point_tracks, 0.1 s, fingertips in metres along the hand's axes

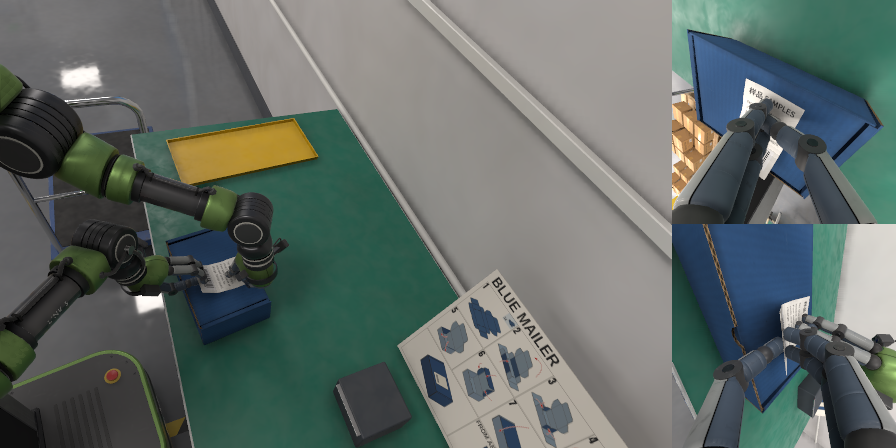R -295 115 898, 58 15 80, 65 -67 -35, 0, tips 0 -7 145, 12 7 147, -12 7 147. L -210 119 931, -45 31 84, 56 83 0, 0, tips 0 -19 140, 12 -21 157, -12 -21 158. Base. Camera 913, 16 -62 -76
0: (143.0, 274.0, 0.803)
1: (193.8, 280.1, 0.902)
2: (198.9, 274.2, 0.895)
3 thumb: (0.000, -0.007, 0.145)
4 index: (0.012, 0.007, 0.147)
5 middle: (-0.012, 0.007, 0.147)
10: (255.7, 264.9, 0.831)
11: (242.4, 280.8, 0.931)
12: (237.4, 273.3, 0.931)
13 thumb: (0.000, -0.019, 0.140)
14 index: (0.012, -0.021, 0.157)
15 middle: (-0.012, -0.021, 0.158)
base: (0.000, 0.000, 0.000)

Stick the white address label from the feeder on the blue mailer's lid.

0: (143.1, 273.7, 0.801)
1: (193.7, 280.2, 0.900)
2: (199.3, 273.6, 0.893)
3 thumb: (0.000, -0.010, 0.145)
4 index: (0.012, 0.011, 0.146)
5 middle: (-0.012, 0.010, 0.147)
10: (255.1, 265.2, 0.833)
11: (242.1, 281.5, 0.934)
12: (237.1, 274.0, 0.934)
13 thumb: (0.000, -0.032, 0.129)
14 index: (0.012, -0.003, 0.153)
15 middle: (-0.012, -0.014, 0.157)
